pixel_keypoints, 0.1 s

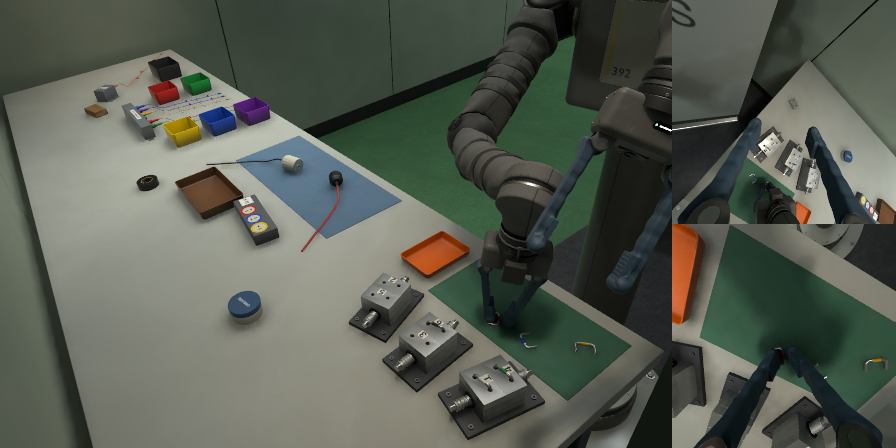R 282 155 834, 3 79 62, 95 17 -27, 14. L 249 34 494, -41 89 21, -87 -45 20, 70. Camera 667, -11 -80 -59

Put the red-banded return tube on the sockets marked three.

R672557504648629504671637503 L804386500
